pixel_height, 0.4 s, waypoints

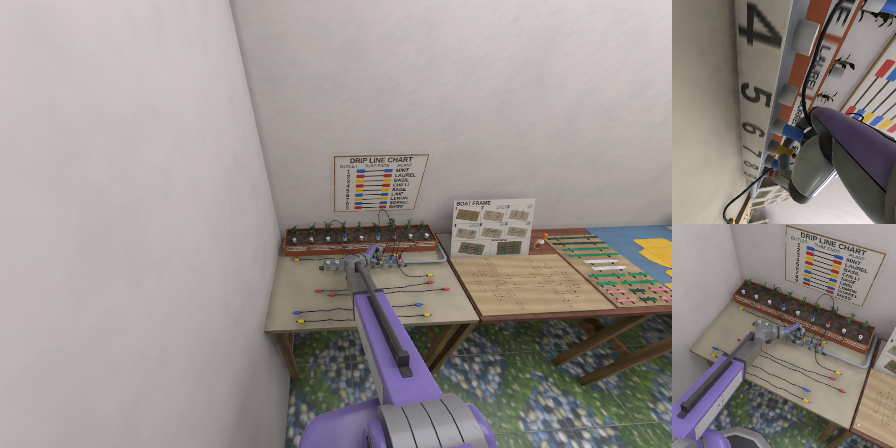R 237 838 732, 91 41 5, -5 0 100, 0, tips 16 37 103, 19 58 104, 7 32 70, -8 28 63, -17 31 56. Base. Camera 894, 0 64 77, 100 0 0

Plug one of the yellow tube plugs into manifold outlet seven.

R383258055500500500500t505520486i504482487m500500500r500500499l501500501 B500500500
